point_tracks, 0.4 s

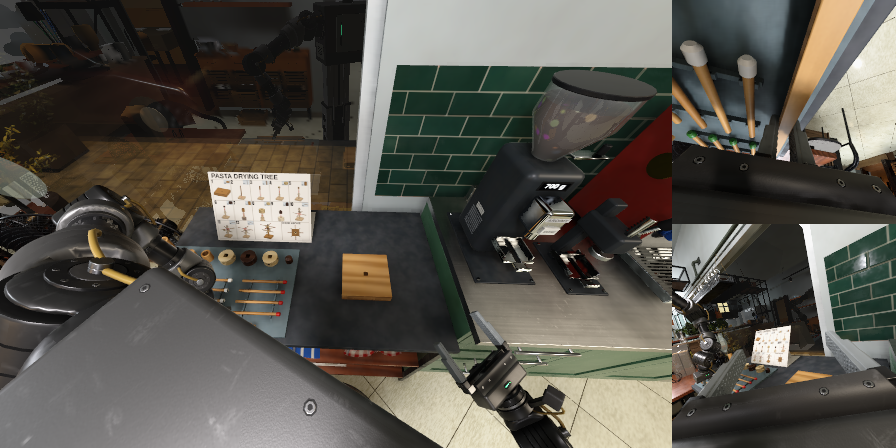R 267 233 483, -52 -78 36, 85 -40 35, 110. L -478 331 743, -49 56 66, -4 75 -66, 15. Base. Camera 1609, 0 -66 -75
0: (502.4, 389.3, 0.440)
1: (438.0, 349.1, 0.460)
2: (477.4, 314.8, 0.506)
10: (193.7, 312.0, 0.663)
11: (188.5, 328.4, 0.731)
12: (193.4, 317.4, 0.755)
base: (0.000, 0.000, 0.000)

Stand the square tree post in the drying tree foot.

0: (502.5, 389.4, 0.440)
1: (438.1, 349.2, 0.460)
2: (477.5, 314.9, 0.506)
10: (193.3, 303.4, 0.633)
11: (191.6, 319.2, 0.709)
12: (194.5, 312.8, 0.722)
